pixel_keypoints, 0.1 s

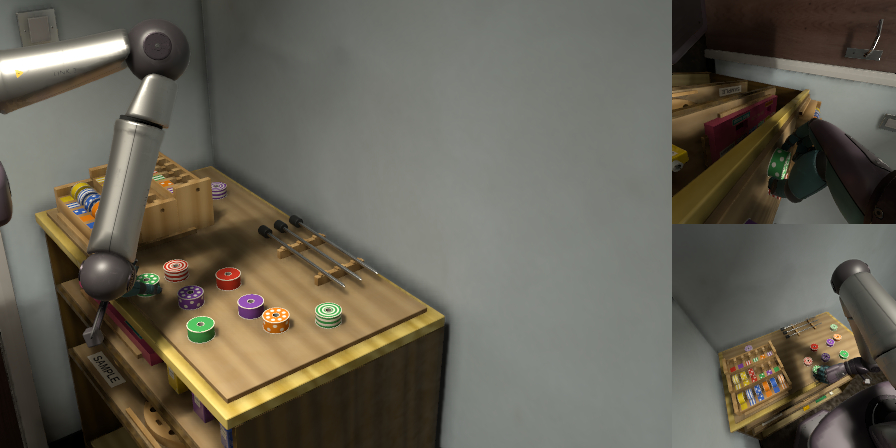R -351 112 1422, 47 20 86, -84 -19 51, 28, tips 15 17 125, 15 77 126, 6 43 74, -10 40 66, -21 39 60. Base. Camera 784, 0 -89 -46

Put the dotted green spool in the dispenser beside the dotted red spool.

R259576500314593503301587497t500504500i500494500m500500499r500500500l500500500 B500500500
